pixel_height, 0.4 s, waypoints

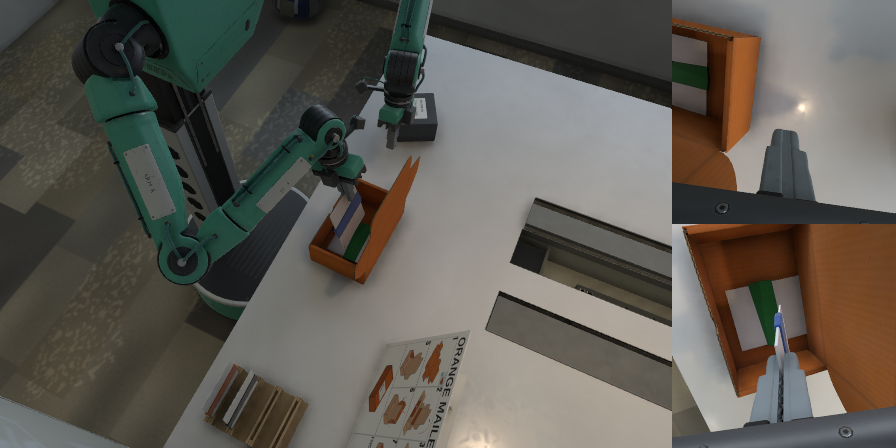R -3 1012 670, 23 96 -13, 85 -26 -46, 2. L 108 1072 863, -8 96 -27, 46 28 84, 0. Base. Camera 1218, -3 86 51, 100 3 0

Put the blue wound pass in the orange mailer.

R359210114483499468499 L390142146500500500501 B500500500
